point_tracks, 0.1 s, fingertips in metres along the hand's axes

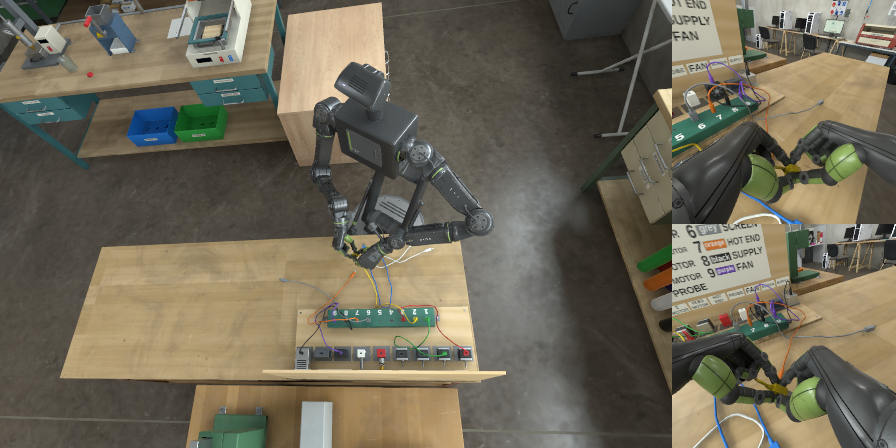R 75 128 1518, 64 65 40, -64 74 -19, 0, tips 14 37 124, 16 58 125, 6 45 63, -10 43 56, -22 42 51. L 85 133 1500, -39 2 92, 55 -79 25, 3, tips 14 -31 124, 17 -55 125, 6 -44 71, -10 -41 63, -21 -40 57. Base. Camera 1492, -15 -43 -89
0: (334.4, 235.1, 1.470)
1: (354.2, 251.5, 1.519)
2: (351.2, 255.1, 1.516)
3 thumb: (0.014, 0.037, 0.124)
4 index: (0.016, 0.058, 0.125)
5 middle: (0.006, 0.045, 0.063)
6 ring: (-0.010, 0.043, 0.056)
7 little: (-0.022, 0.042, 0.051)
10: (369.2, 256.8, 1.389)
11: (357.0, 252.6, 1.503)
12: (354.0, 257.1, 1.497)
13 thumb: (0.014, -0.031, 0.124)
14 index: (0.017, -0.055, 0.125)
15 middle: (0.006, -0.044, 0.071)
16 ring: (-0.010, -0.041, 0.063)
17 little: (-0.021, -0.040, 0.057)
base: (0.000, 0.000, 0.000)

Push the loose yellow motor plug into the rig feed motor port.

0: (334.7, 235.1, 1.469)
1: (354.6, 251.6, 1.518)
2: (351.6, 255.2, 1.515)
3 thumb: (0.020, 0.058, 0.116)
4 index: (0.020, 0.036, 0.116)
7 little: (-0.021, 0.042, 0.051)
10: (368.9, 256.6, 1.391)
11: (356.6, 252.7, 1.504)
12: (354.0, 256.6, 1.499)
13 thumb: (0.016, -0.041, 0.122)
14 index: (0.018, -0.046, 0.122)
15 middle: (0.006, -0.044, 0.068)
16 ring: (-0.010, -0.041, 0.060)
17 little: (-0.021, -0.040, 0.056)
